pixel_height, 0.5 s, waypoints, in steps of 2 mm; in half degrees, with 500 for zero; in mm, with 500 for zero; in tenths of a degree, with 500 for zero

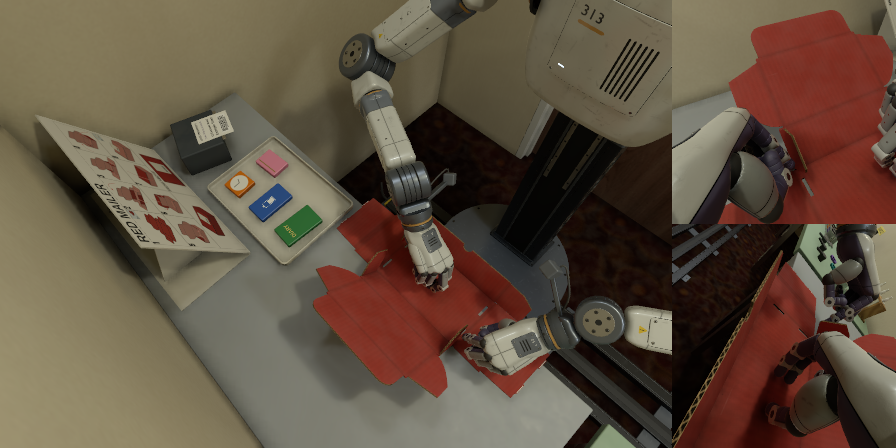R 122 886 345, -15 98 -14, 58 -3 -82, 30, tips 15 25 125, 24 70 125, 6 70 125, -10 40 66, -21 39 60. L 188 857 203, -45 85 28, 79 24 56, 0, tips 21 -44 81, 17 -50 125, 6 -43 75, -10 -40 67, -22 -39 60. Base. Camera 1725, -7 88 47, 100 8 0

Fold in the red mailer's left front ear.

R424275413502500501514t501495500i503517502m500500500r499500500l499500501 L472347431500500500500t500500500i501503499m500500500r500500500l500500500 B500501500
